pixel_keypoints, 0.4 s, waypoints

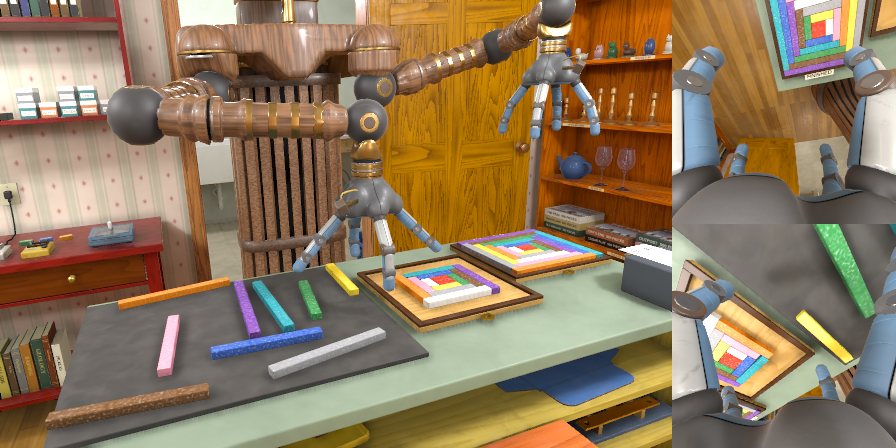R 69 82 957, 5 96 27, -28 -25 93, 174, tips 0 -97 179, 146 0 158, 0 97 179, -146 0 158. L 537 -245 1213, 4 96 27, -59 24 -77, 195, tips 0 110 179, 110 0 179, 0 -110 179, -110 0 179. Camera 418, -4 -96 -27

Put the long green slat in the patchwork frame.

R473495485487612480469555491t500500500i500500500m500500500r500500500 L712283500697362500718351500
